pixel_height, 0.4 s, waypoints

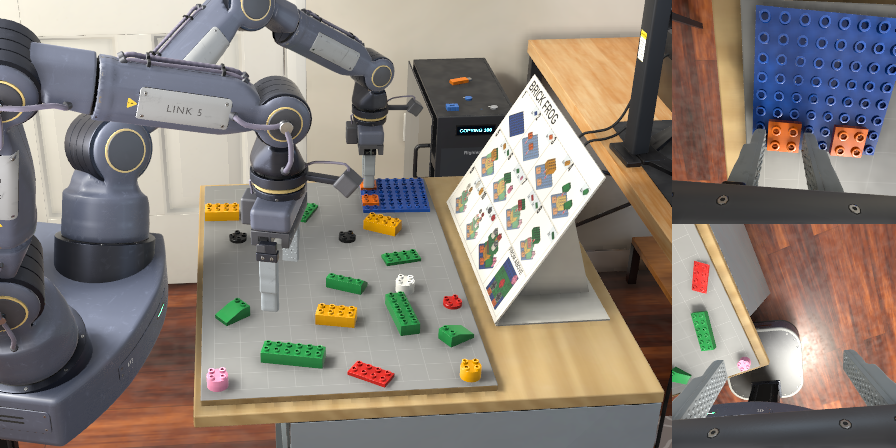R -64 743 1194, 0 100 0, -17 0 -99, 110. L 70 990 1960, 0 100 1, 4 1 -100, 34. Base. Camera 1031, 0 49 87, 100 -1 0

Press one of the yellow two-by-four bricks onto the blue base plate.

R280275287500500500500 L374178072500519499495 B500500500
